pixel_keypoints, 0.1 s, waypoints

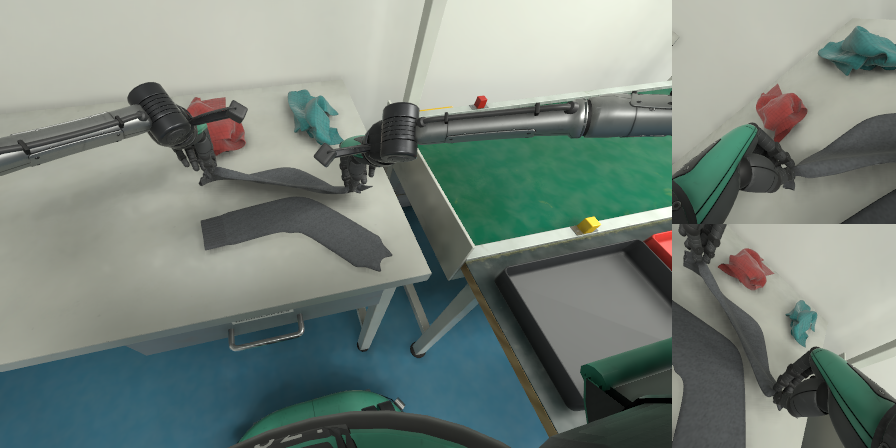R 33 -84 622, -2 59 81, -34 -77 55, 0, tips 15 40 125, 22 52 126, 5 52 125, -12 47 122, -28 49 109. L -266 -125 638, -3 58 82, 29 79 -54, 0, tips 16 -40 125, 22 -53 127, 3 -46 125, -13 -47 122, -28 -49 109. Base. Head -14 49. Camera 1310, 2 -58 -81

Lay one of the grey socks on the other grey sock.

R520356474518436478514426478t504536481i497481491m500490495r500500500l500501500 L350326475372409478371398478t503465482i497522489m502508496r500499499l500499500 B500500500 E500498
